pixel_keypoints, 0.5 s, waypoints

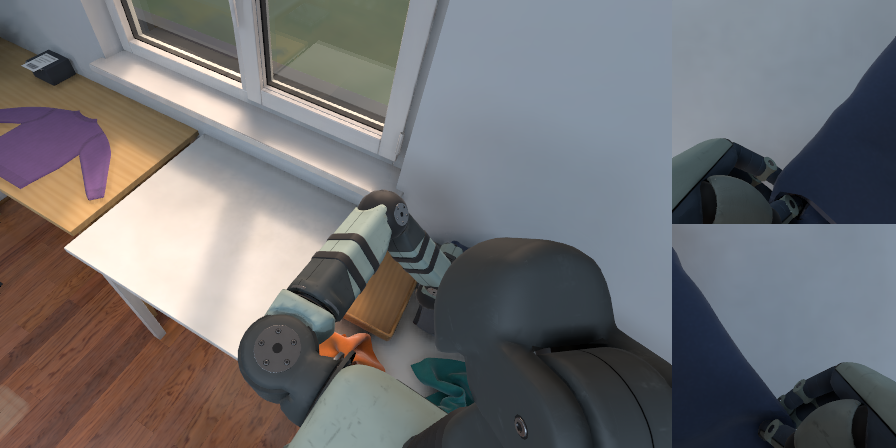R 512 187 981, 20 10 97, 35 -94 2, 0, tips 18 39 102, 18 53 106, 3 50 105, -11 45 103. L 305 91 1031, 19 8 98, -48 88 2, 0, tips 14 -43 100, 19 -50 106, 2 -43 104, -11 -41 103. Base. Camera 1028, 7 -60 -80

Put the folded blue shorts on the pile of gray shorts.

R691685519676678516678667517t502532476i498473486m501488494r500500500 L595618519590617516594607517t505471478i497528486m502509494 B500500500
